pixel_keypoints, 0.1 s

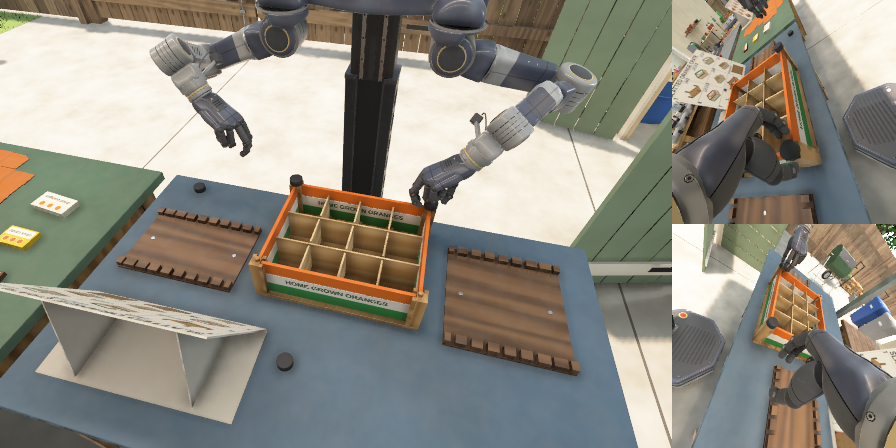R -256 -196 931, -1 69 73, 87 36 -33, 48, tips 15 15 124, 24 78 125, 6 78 125, -10 40 66, -21 39 60. L 233 -59 898, -1 69 73, 100 -1 2, 47, tips 15 -16 124, 24 -78 125, 6 -78 125, -10 -41 65, -21 -39 59. Base. Camera 749, 1 -68 -73

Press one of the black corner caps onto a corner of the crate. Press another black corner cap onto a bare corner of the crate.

R389317500389378499408388501t500499500i500500500m500500500r500500499l500500500 L606389478608452480583452480t500500500i500500500m500500500r500501501l500500500 B500500500
